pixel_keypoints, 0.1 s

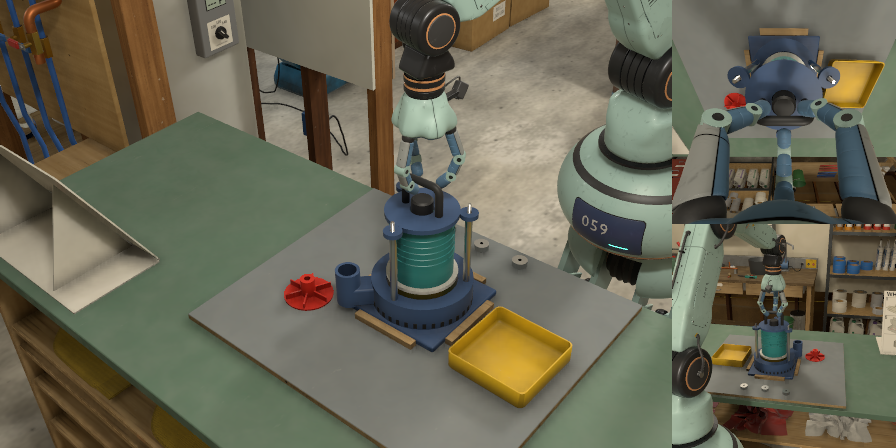R 136 -71 1252, 6 81 58, 30 54 -78, 36, tips 0 -26 147, 22 13 147, -22 13 146. Camera 1802, -6 -81 -58

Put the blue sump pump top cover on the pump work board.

R587337505579425506595454504t500500501i500500500m500500500
